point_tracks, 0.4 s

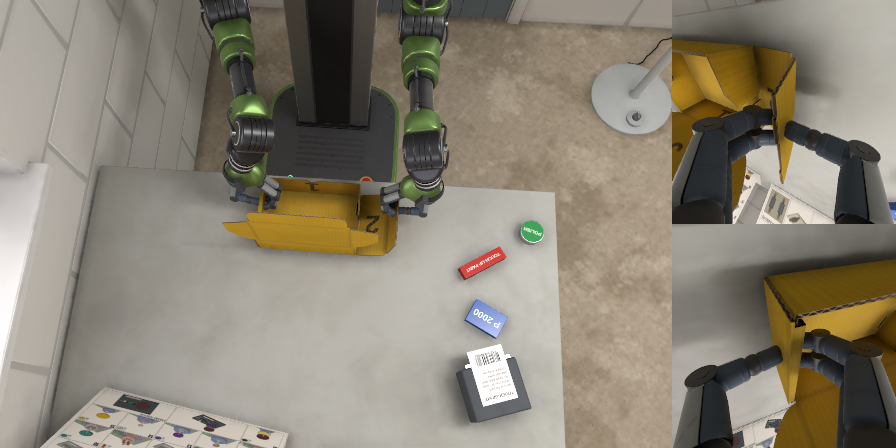R -170 -43 1482, 30 61 74, 95 -8 -32, 3, tips 0 -9 124, 12 11 129, -12 12 130. L 130 -27 1441, -47 43 77, 88 33 35, 0, tips 0 8 125, 12 -7 129, -12 -6 128. Base. Camera 1435, -1 -31 -95
0: (242.1, 170.8, 1.394)
1: (258.3, 205.2, 1.486)
2: (267.2, 204.4, 1.479)
3: (0.000, -0.009, 0.124)
4: (0.012, 0.011, 0.129)
5: (-0.012, 0.012, 0.130)
10: (421.8, 186.4, 1.348)
11: (395.4, 212.6, 1.444)
12: (388.0, 209.7, 1.437)
13: (0.000, 0.008, 0.125)
14: (0.012, -0.007, 0.129)
15: (-0.012, -0.006, 0.128)
base: (0.000, 0.000, 0.000)

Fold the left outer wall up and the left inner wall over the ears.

0: (243.3, 171.9, 1.401)
1: (260.2, 206.0, 1.492)
2: (267.8, 205.2, 1.486)
3: (0.000, 0.004, 0.117)
4: (0.012, -0.002, 0.122)
5: (-0.012, -0.003, 0.122)
10: (369.4, 168.5, 1.313)
11: (364.8, 204.8, 1.409)
12: (356.0, 203.4, 1.408)
13: (0.000, 0.000, 0.121)
14: (0.012, 0.003, 0.123)
15: (-0.012, 0.002, 0.123)
